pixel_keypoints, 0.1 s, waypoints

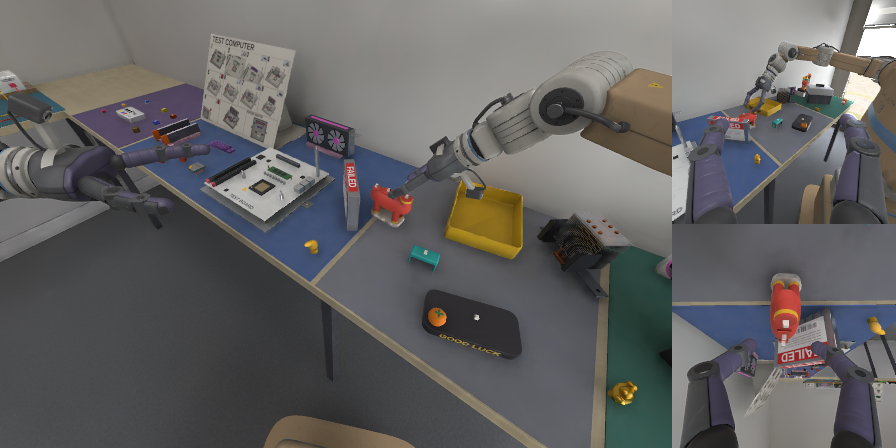R 146 -85 567, -48 24 84, -66 53 -53, 63, tips 0 -40 146, 0 40 146. L -193 -64 329, 99 -3 12, 11 62 -78, 126, tips 0 75 146, 0 -74 147. Base. Camera 453, 0 -70 -71

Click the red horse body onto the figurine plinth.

R610408515574431515553459510t500500500i500500499 L241423500323471500364388500
